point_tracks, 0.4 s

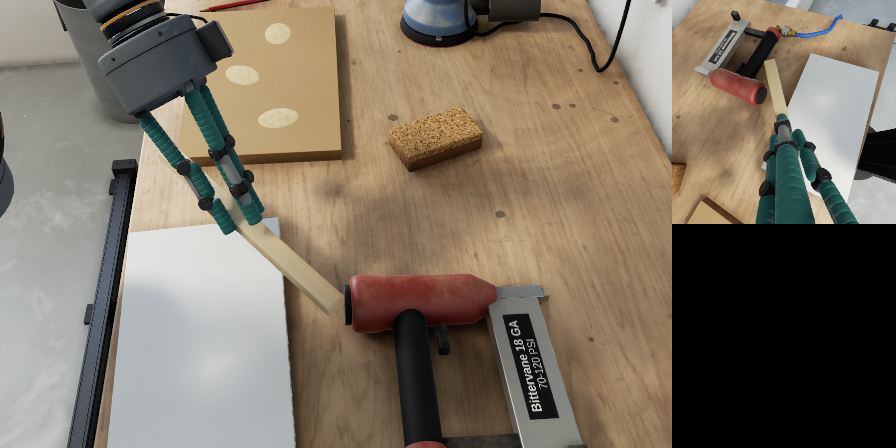R -97 -13 763, 46 85 25, -41 45 -80, 26. Camera 683, -4 -66 -75
0: (182.8, 107.7, 0.734)
1: (252.7, 201.3, 0.782)
2: (230.2, 220.7, 0.745)

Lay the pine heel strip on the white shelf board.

0: (177.7, 134.3, 0.721)
1: (229.9, 242.4, 0.754)
2: (203.9, 254.7, 0.730)
